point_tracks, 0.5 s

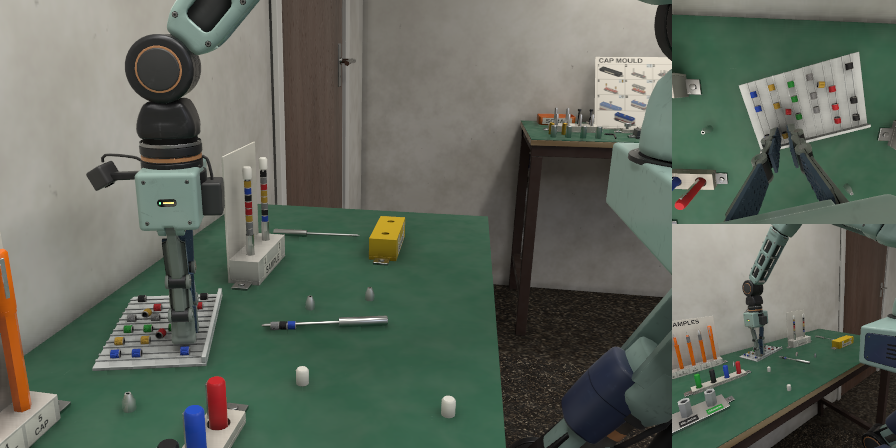R -172 111 703, 0 96 29, -9 -29 95, 14. Base. Camera 340, 0 -96 -29
0: (175.8, 219.1, 0.668)
1: (181.6, 326.9, 0.687)
2: (185.9, 313.5, 0.719)
base: (0.000, 0.000, 0.000)

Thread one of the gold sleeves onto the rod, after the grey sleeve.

0: (176.8, 225.3, 0.670)
1: (183.3, 329.6, 0.696)
2: (185.8, 321.6, 0.715)
